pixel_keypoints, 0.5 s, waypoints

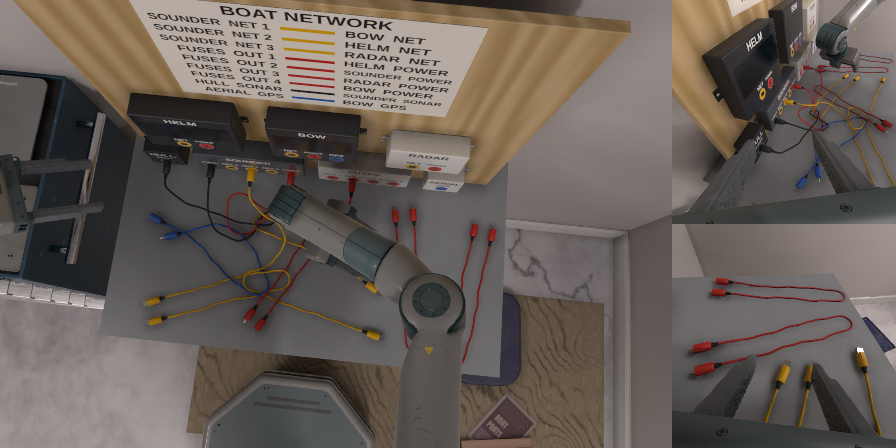R 81 77 1213, 65 42 64, -40 90 -19, 75. L -463 -72 1042, 76 -15 64, 35 92 -20, 77. Base. Camera 1271, 0 -21 -98

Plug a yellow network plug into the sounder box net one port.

R502518505542535501531569507 L184454500261477500248408500 B500500500
